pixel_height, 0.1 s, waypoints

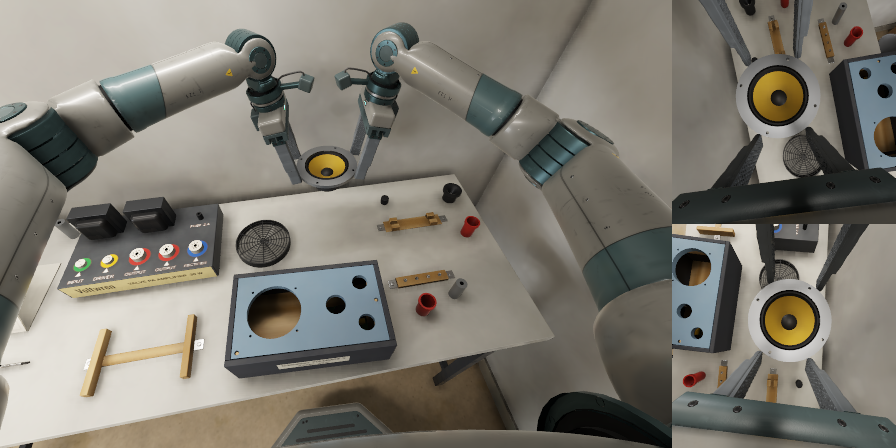R 53 475 563, -20 98 -3, -9 1 100, 79. L -98 477 548, 20 98 1, 9 -1 -100, 79. Base. Camera 723, 0 79 61, 100 0 0

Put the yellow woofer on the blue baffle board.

R351161252500499505499 L300164251502499495499 B471506501
